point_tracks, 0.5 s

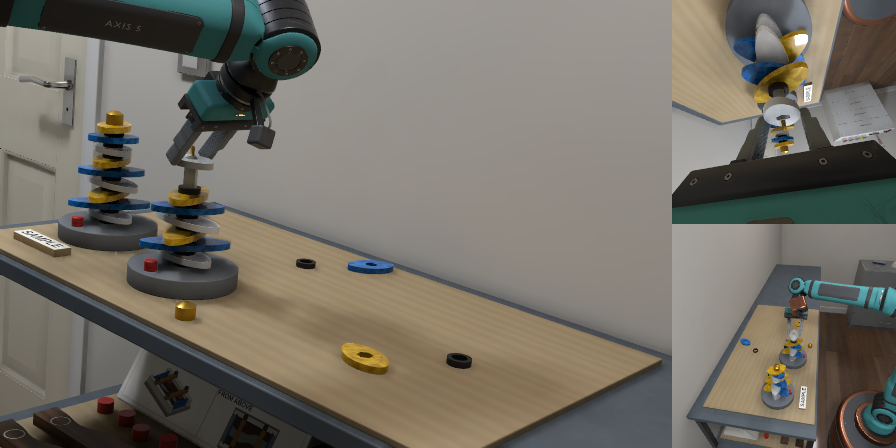R -191 -94 1285, -56 59 58, -66 10 -74, 45. Base. Camera 417, 11 -97 -23
0: (236.2, 92.0, 1.215)
1: (209.3, 151.0, 1.309)
2: (171.6, 153.4, 1.261)
base: (0.000, 0.000, 0.000)

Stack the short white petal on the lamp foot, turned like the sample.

0: (234.3, 115.1, 1.221)
1: (211.2, 171.7, 1.320)
2: (166.0, 175.4, 1.263)
